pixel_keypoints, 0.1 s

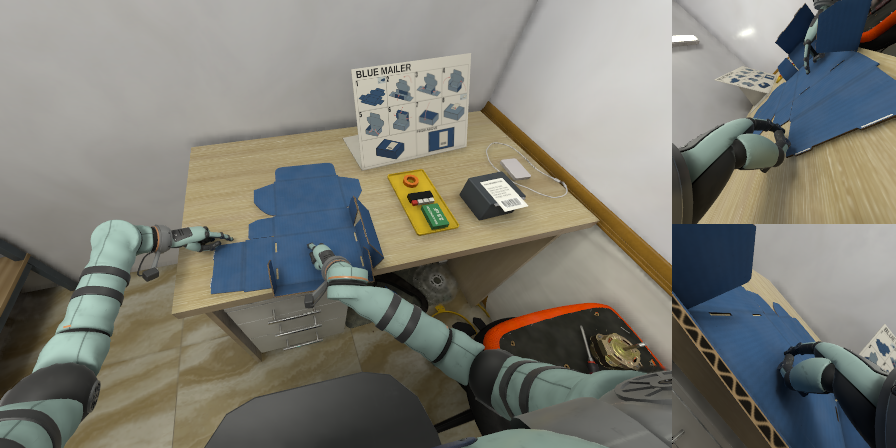R -42 105 706, -12 40 91, -34 -88 34, 0, tips 27 66 79, 25 95 101, 4 34 53. L -328 65 714, 17 47 86, -77 61 -18, 0, tips 28 -65 79, 25 -93 102, 5 -33 54. Base. Head -12 47. Camera 620, 2 -60 -80

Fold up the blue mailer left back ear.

R485541518484570512482559513t500500500i499464505m500500500 L355497516380531515386524516t500500500i500499500m500500500
